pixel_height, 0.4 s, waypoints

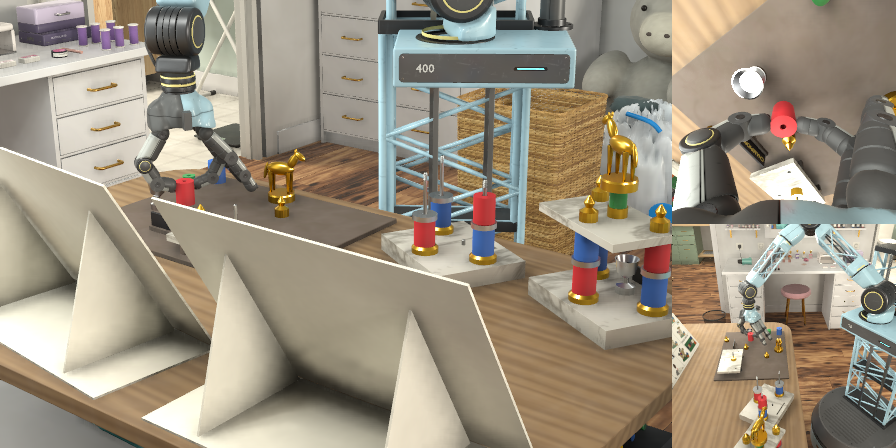R -275 604 1877, 0 100 0, 95 0 32, 27, tips 0 -27 157, 30 111 168, 0 24 159, -30 112 167. Camera 659, -1 34 94, 100 2 0

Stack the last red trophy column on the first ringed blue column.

R183177075500500500485t500508497i500498501m500487495r500487507
